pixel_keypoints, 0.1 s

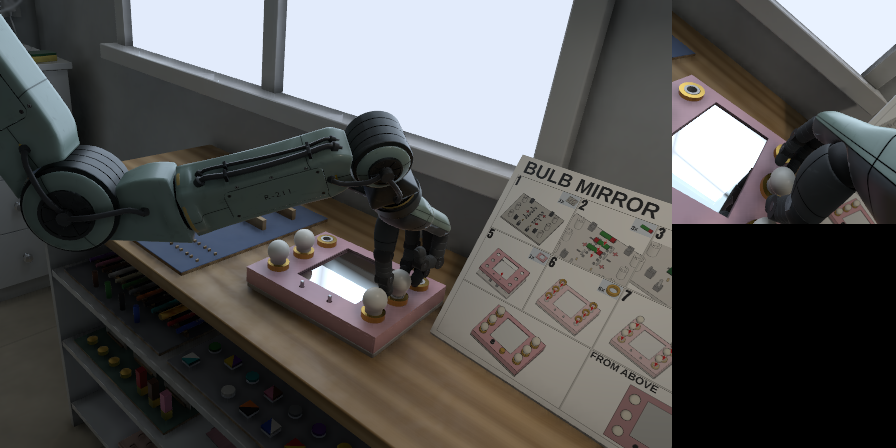R 95 83 836, -9 90 42, 66 -26 70, 40, tips 19 27 148, 30 86 150, 8 85 150, -14 48 80. Base. Camera 498, 9 -90 -43

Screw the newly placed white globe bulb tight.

R574472498556594491568567506t500500500m500500500r500500500 B500500500
